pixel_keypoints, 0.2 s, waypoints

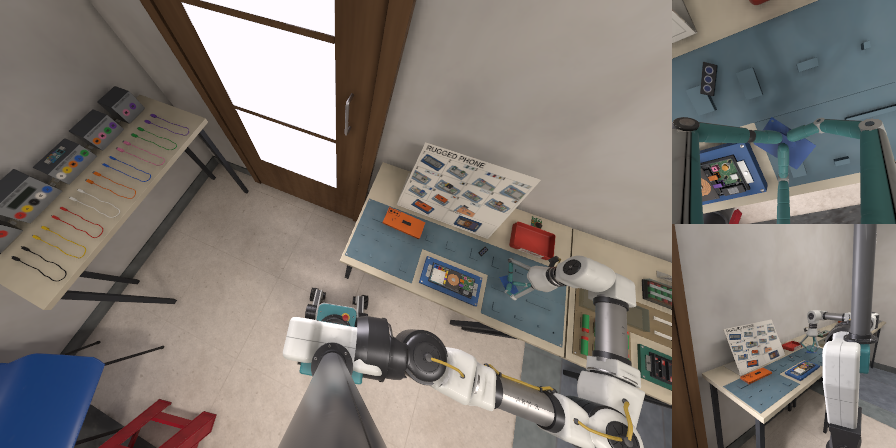R 674 236 887, -3 35 94, 32 89 -32, 9, tips 0 -9 166, 10 5 168, -10 5 167. Base. Camera 950, -1 -36 -93

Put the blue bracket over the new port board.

R671583499649585497650591500t500501500i497499498m504499499 B500500500
